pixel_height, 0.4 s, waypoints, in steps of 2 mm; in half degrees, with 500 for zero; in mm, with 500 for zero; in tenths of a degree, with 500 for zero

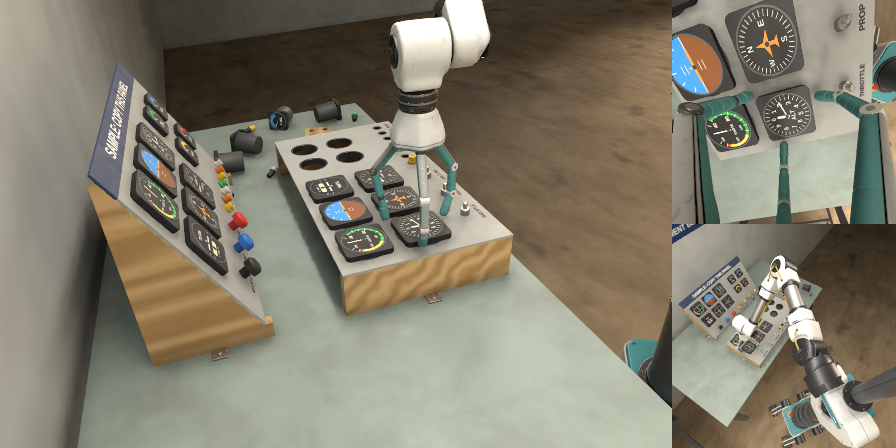R 101 487 774, 0 100 0, 88 0 -48, 105, tips 0 -59 199, 51 29 200, -51 29 199. Base. Camera 1392, -4 53 85, 100 8 0

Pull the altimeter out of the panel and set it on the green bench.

R416222450500500500473t500516500i487492500m513492500 B500500500
